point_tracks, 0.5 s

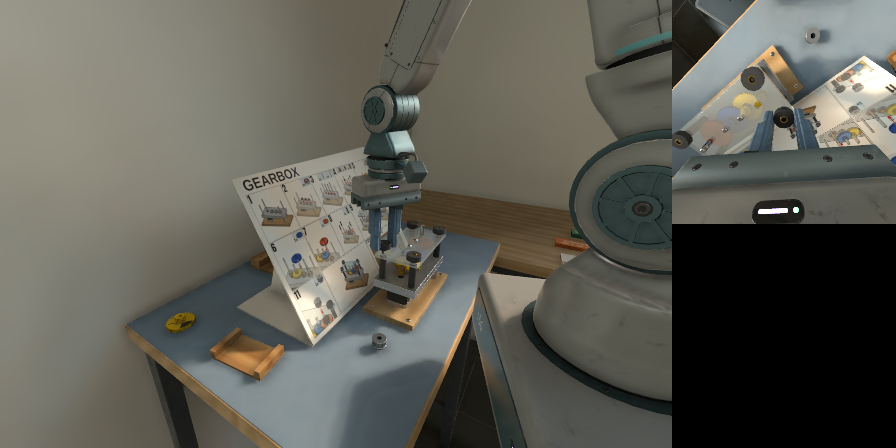R 87 31 565, 1 93 37, -92 15 -36, 25. Base. Camera 1231, -1 -93 -37
0: (385.9, 174.9, 0.521)
1: (393.4, 238.1, 0.573)
2: (372.0, 242.4, 0.557)
base: (0.000, 0.000, 0.000)

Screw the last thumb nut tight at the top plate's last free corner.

0: (386.1, 176.7, 0.523)
1: (388.3, 241.4, 0.568)
2: (377.5, 242.1, 0.566)
